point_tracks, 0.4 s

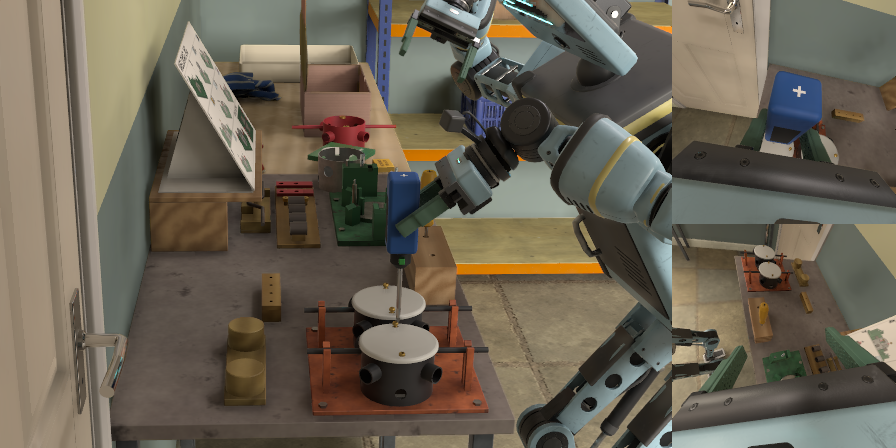R 183 -303 2039, -32 85 -42, -91 -40 -12, 110. L 94 -6 1489, -80 57 19, -3 -36 93, 42. Camera 1630, 2 -93 -37
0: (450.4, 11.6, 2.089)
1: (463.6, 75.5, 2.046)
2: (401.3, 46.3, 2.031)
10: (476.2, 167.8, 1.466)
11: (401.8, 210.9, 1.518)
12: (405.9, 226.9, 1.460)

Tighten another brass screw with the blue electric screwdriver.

0: (450.4, 11.7, 2.089)
1: (463.6, 75.5, 2.047)
2: (401.3, 46.3, 2.031)
10: (468.2, 162.3, 1.506)
11: (396.7, 204.9, 1.555)
12: (398.8, 217.7, 1.508)
